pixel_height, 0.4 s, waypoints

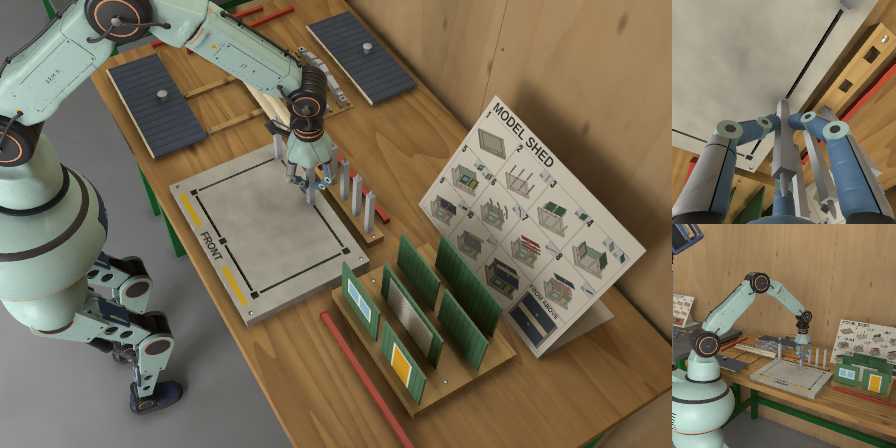R -48 1142 945, 0 100 0, 86 0 50, 12, tips 0 -13 145, 12 7 146, -12 7 146. Base. Camera 1218, 0 81 59, 100 0 0

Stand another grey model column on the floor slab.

R310182070500500500506t500497500i503502500m497502500
